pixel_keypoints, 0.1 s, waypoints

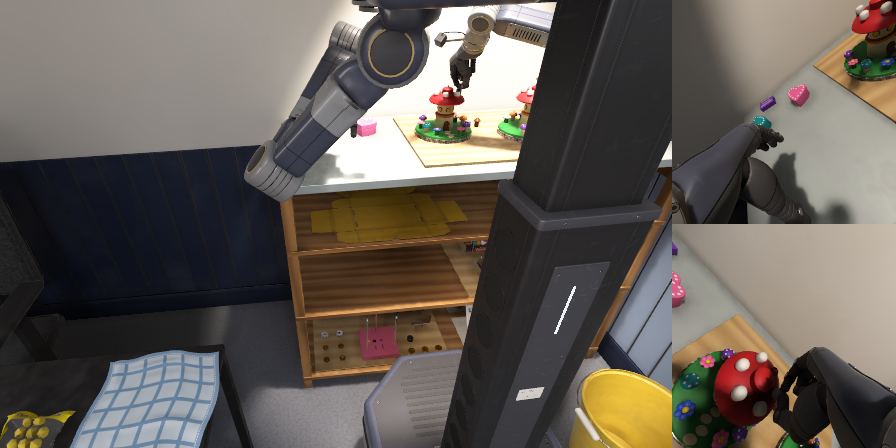R 367 -398 1123, 20 79 58, -15 -56 82, 0, tips 17 37 107, 19 52 108, 6 43 74, -10 40 66, -21 39 59. L 36 -253 971, 4 83 55, 11 54 -83, 96, tips 15 12 123, 21 -106 124, 4 -106 125, -13 -107 122, -28 -104 102. Base. Camera 1303, -3 -83 -55

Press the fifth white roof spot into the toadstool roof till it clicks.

R622240505624305501620302507t500502499i500500501m500500500r500500500l501500501 L512278500516363500510340500 B500500500
